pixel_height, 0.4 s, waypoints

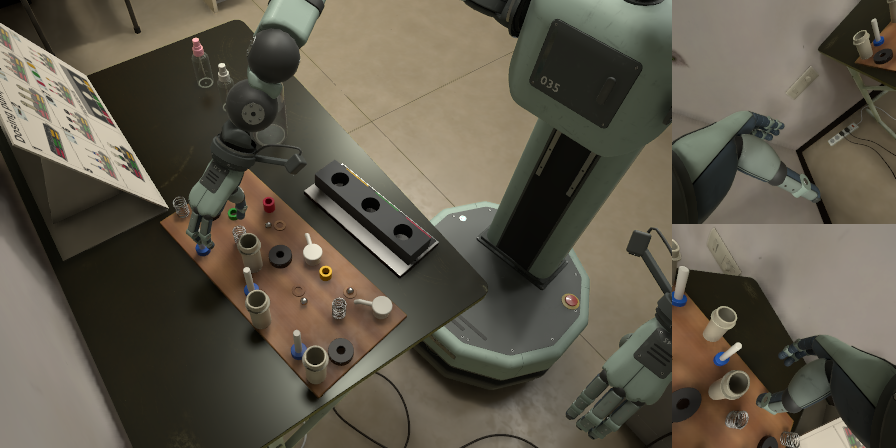R -163 698 464, 0 100 0, -67 -1 -74, 54, tips 13 6 105, 20 73 105, 5 73 105, -9 33 55. L 310 612 194, 0 100 0, 73 0 69, 81, tips 13 10 103, 18 -89 104, 3 -89 105, -11 -90 102. Base. Camera 827, 1 83 56, 100 -1 0

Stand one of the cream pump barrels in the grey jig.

R234226130500494500495t500501500i500499500m500499500r500500501 L600385216 B500500500
